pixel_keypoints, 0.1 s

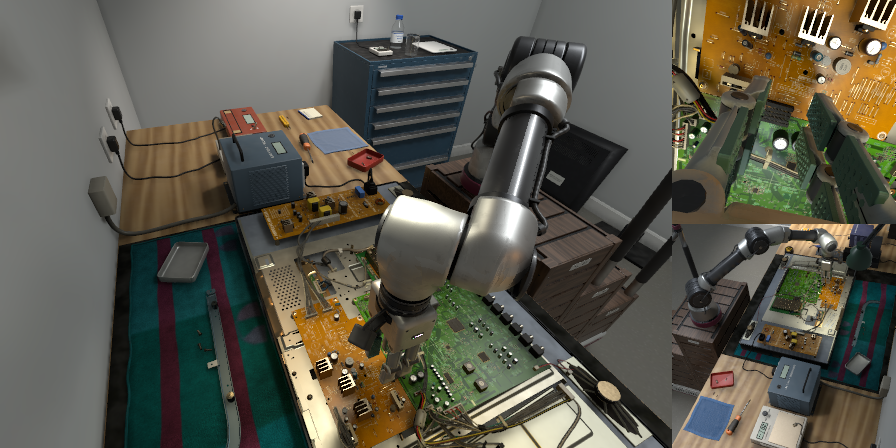R 81 204 528, -3 77 64, -40 -60 70, 32. Camera 1430, 3 -77 -64

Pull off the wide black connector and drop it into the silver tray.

R562638523559729520543685519
